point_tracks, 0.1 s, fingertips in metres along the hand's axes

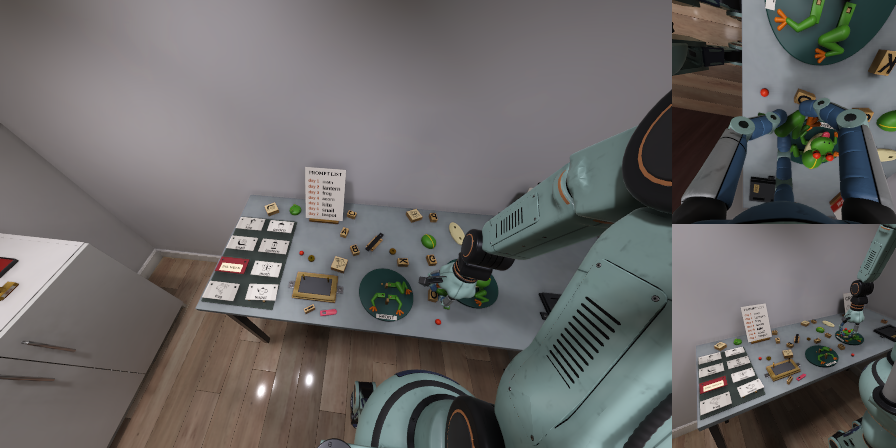R 309 209 650, 1 63 78, 43 -71 56, 26, tips 0 -5 146, 25 14 146, -27 15 146. Base. Camera 768, 0 -61 -79
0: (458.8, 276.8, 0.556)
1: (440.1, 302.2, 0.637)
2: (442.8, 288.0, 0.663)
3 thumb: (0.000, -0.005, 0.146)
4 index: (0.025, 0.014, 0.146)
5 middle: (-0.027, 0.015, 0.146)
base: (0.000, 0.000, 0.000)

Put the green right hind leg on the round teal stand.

0: (442.5, 271.5, 0.566)
1: (428.3, 295.2, 0.650)
2: (426.9, 284.9, 0.670)
3 thumb: (0.000, 0.004, 0.142)
4 index: (0.014, 0.009, 0.142)
5 middle: (-0.015, 0.008, 0.141)
